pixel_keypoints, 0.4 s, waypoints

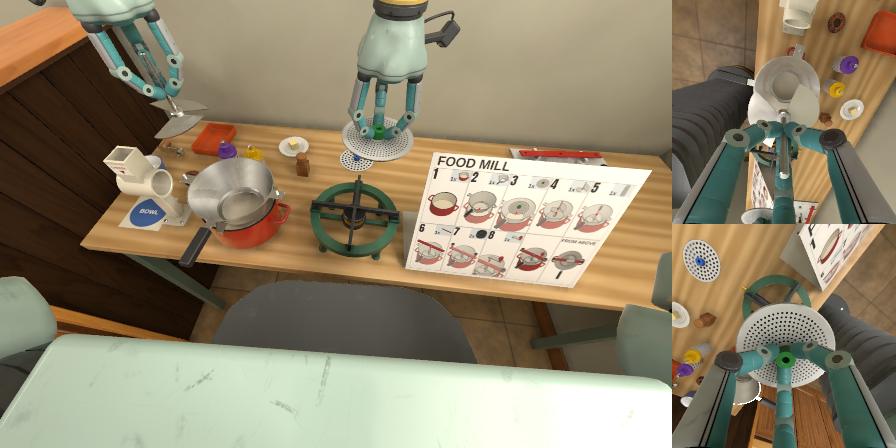R 71 -161 396, 0 55 84, -6 84 -54, 16, tips 0 -15 146, 15 8 147, -14 8 146. L -276 -218 379, 0 54 84, -55 -70 45, 3, tips 0 9 146, 8 -5 146, -8 -5 146. Base. Head 4 57. Camera 596, 0 -54 -84

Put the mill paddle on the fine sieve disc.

R562228496545350487546362507t499512494i483491491m518490489 L269139489328290489332297495t500490494i487507492m514508491 B509518516
